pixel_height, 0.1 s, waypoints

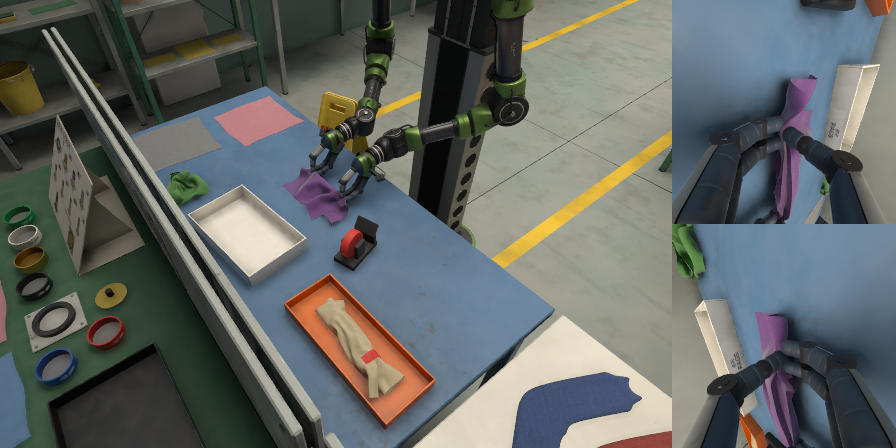R -101 903 1128, -58 71 -39, 58 70 40, 0, tips 0 -6 143, 12 6 145, -12 6 145. L -3 903 997, -57 71 -41, -57 -71 -42, 0, tips 0 7 143, 12 -7 145, -12 -7 145. Base. Camera 944, -2 72 69, 100 3 0

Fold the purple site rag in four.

R318169032500500499500t500513493i500489495m500489494 L347194031501500498500t500486493i500513494m500511495 B500500500
